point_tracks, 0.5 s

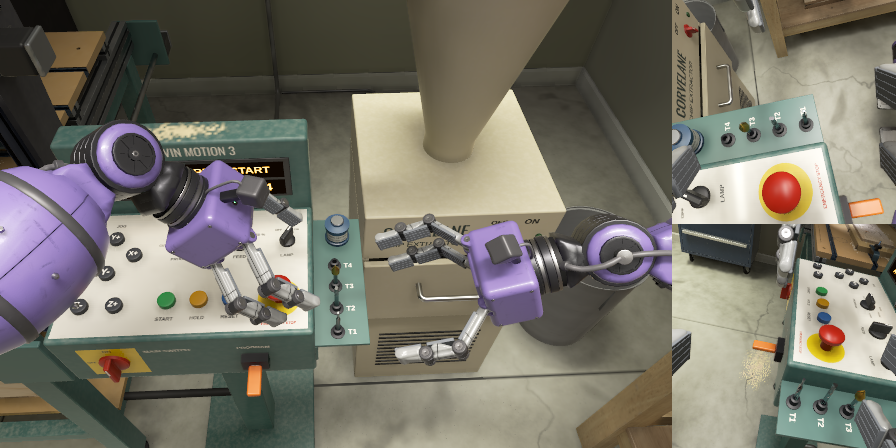R 65 93 591, -92 27 27, -5 -78 63, 128. L -49 51 626, 66 45 60, 5 78 -63, 128. Camera 1534, 0 -63 -78
0: (489.7, 276.5, 0.559)
1: (396.9, 358.8, 0.545)
2: (382.7, 250.8, 0.638)
10: (221.5, 220.4, 0.553)
11: (296.4, 315.0, 0.579)
12: (296.8, 218.3, 0.672)

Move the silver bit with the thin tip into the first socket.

0: (493.8, 274.5, 0.559)
1: (401.0, 357.0, 0.544)
2: (386.0, 249.1, 0.637)
10: (216.8, 219.0, 0.552)
11: (291.9, 314.0, 0.578)
12: (293.2, 217.5, 0.671)
